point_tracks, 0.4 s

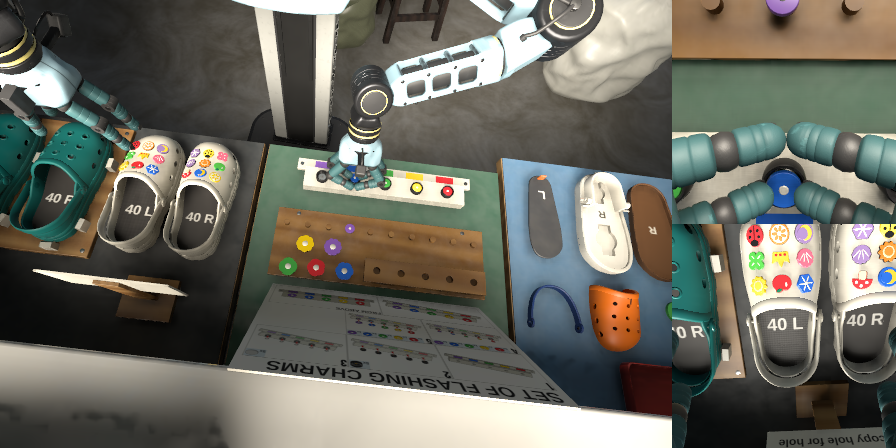R -383 -150 533, -6 35 93, 99 17 1, 112, tips 19 -66 131, 19 66 131, -19 66 131, -19 -66 131. L 39 -81 755, -9 64 76, -99 -12 -2, 0, tips 19 9 107, 19 -7 106, -19 -13 110, -19 13 109. Base. Camera 710, 6 -35 -93
0: (25.0, 64.1, 0.421)
1: (42.6, 117.6, 0.533)
2: (127.7, 132.2, 0.534)
3: (0.019, -0.066, 0.131)
4: (0.019, 0.066, 0.131)
5: (-0.019, 0.066, 0.131)
6: (-0.019, -0.066, 0.131)
10: (361.2, 140.2, 0.664)
11: (348.3, 185.3, 0.754)
12: (357.4, 186.4, 0.755)
13: (0.019, 0.009, 0.107)
14: (0.019, -0.007, 0.106)
15: (-0.019, -0.013, 0.110)
16: (-0.019, 0.013, 0.109)
base: (0.000, 0.000, 0.000)

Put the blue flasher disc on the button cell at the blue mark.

0: (25.1, 64.1, 0.421)
1: (42.6, 117.7, 0.533)
2: (127.7, 132.2, 0.534)
10: (360.8, 139.9, 0.662)
11: (342.8, 184.5, 0.753)
12: (362.3, 186.9, 0.753)
13: (0.019, 0.019, 0.109)
14: (0.019, -0.020, 0.109)
15: (-0.019, -0.020, 0.109)
16: (-0.019, 0.019, 0.109)
